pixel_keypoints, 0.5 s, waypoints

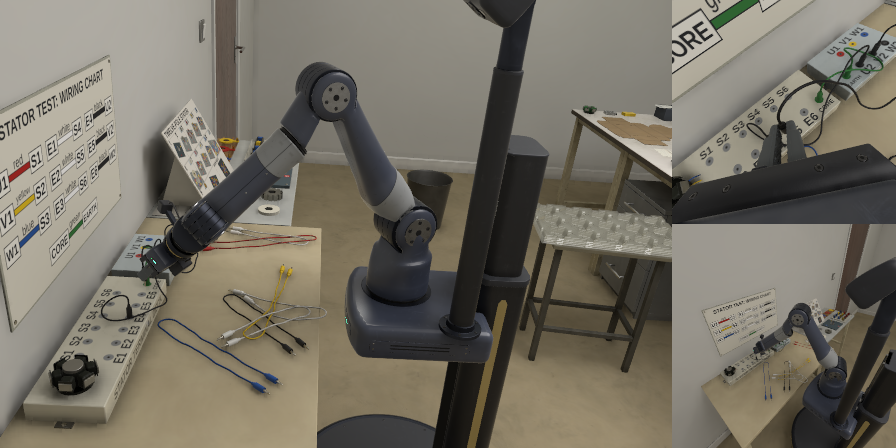R -399 103 1279, -67 48 57, 44 -36 82, 10. Base. Camera 794, 7 -90 -42

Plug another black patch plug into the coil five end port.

R331559525299597527306591520 B500500500
